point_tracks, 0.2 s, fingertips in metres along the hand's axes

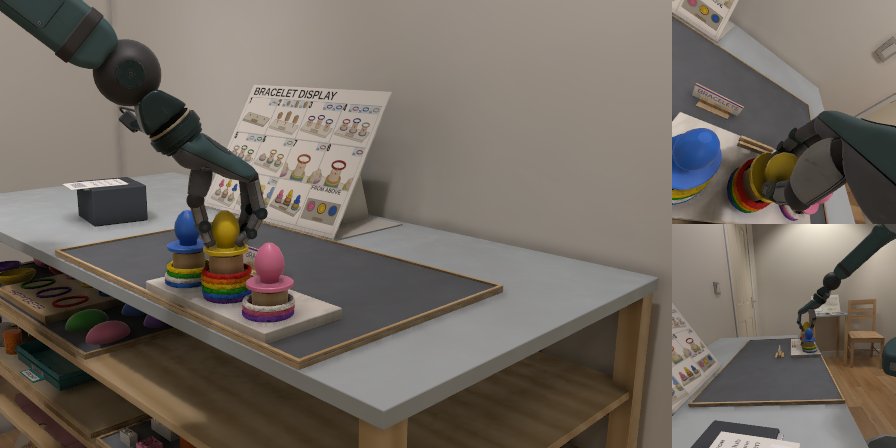R -141 15 943, 0 97 23, 93 -8 35, 22, tips 15 25 124, 24 62 125, 7 62 125. Base. Camera 1135, 0 -97 -23
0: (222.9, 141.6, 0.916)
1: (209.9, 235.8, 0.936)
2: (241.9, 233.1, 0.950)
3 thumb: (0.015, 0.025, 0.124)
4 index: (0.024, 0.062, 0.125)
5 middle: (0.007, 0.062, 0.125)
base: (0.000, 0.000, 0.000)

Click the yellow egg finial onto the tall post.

0: (223.0, 141.0, 0.916)
1: (208.3, 235.3, 0.935)
2: (243.3, 232.3, 0.951)
3 thumb: (0.015, 0.022, 0.124)
4 index: (0.024, 0.065, 0.125)
5 middle: (0.007, 0.065, 0.125)
